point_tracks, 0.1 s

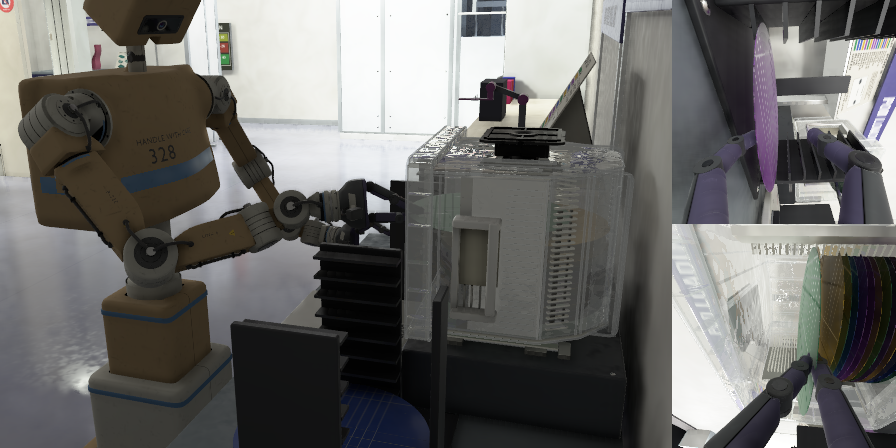R 153 -49 1255, 100 -10 1, 9 95 29, 0, tips 0 26 142, 0 37 158. L 138 57 1816, 86 13 -49, -2 -96 -29, 53, tips 0 35 146, 0 -35 147. Base. Camera 1455, -2 -96 -29
0: (353.0, 203.1, 1.254)
1: (416.9, 191.7, 1.253)
2: (417.4, 202.1, 1.258)
3: (0.000, 0.026, 0.142)
4: (0.000, 0.037, 0.158)
10: (347.5, 238.0, 1.875)
11: (386.3, 231.2, 1.805)
12: (386.3, 257.1, 1.826)
13: (0.000, 0.035, 0.146)
14: (0.000, -0.035, 0.147)
base: (0.000, 0.000, 0.000)

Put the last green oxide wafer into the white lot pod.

0: (355.9, 203.9, 1.252)
1: (419.9, 192.0, 1.250)
2: (420.5, 202.4, 1.256)
3: (0.000, 0.061, 0.101)
4: (0.000, -0.025, 0.140)
10: (347.5, 238.0, 1.875)
11: (386.2, 231.1, 1.805)
12: (386.3, 257.1, 1.827)
